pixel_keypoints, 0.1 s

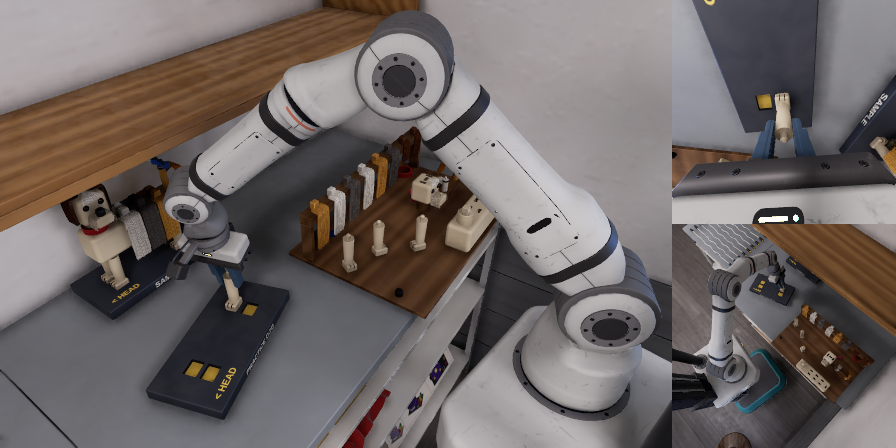R -196 100 887, 9 64 76, -95 -17 26, 22. Base. Camera 699, -2 -80 -60

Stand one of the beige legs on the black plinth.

R375522503402584504387579501 B500500500
